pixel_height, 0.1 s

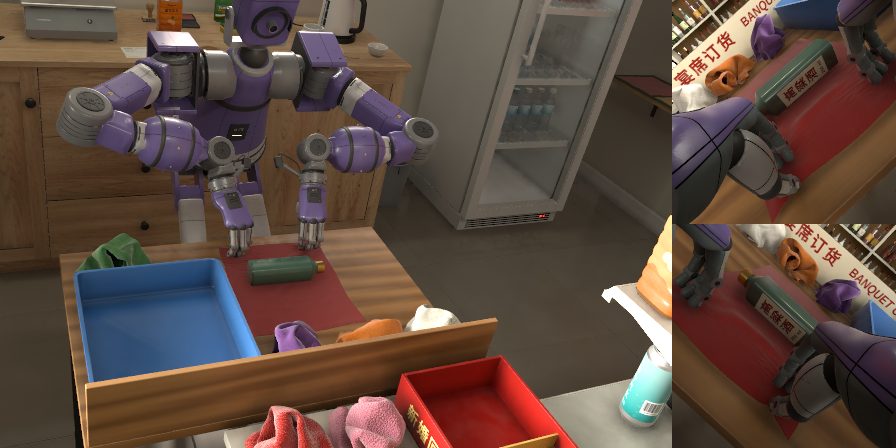R -85 911 1334, 3 100 -2, 57 -3 -82, 13, tips 15 32 125, 21 58 126, 4 60 126, -13 59 122. L 64 911 1395, 0 100 -3, -18 3 98, 17, tips 15 -28 125, 21 -60 126, 4 -61 125, -12 -61 122. Base. Camera 927, 8 52 85, 99 -16 0

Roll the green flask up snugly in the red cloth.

R238249014500500500489t500505500i500494500m500494500r500495500 L302243013500500500487t500492499i500506500m500505500r500505500 B500500500
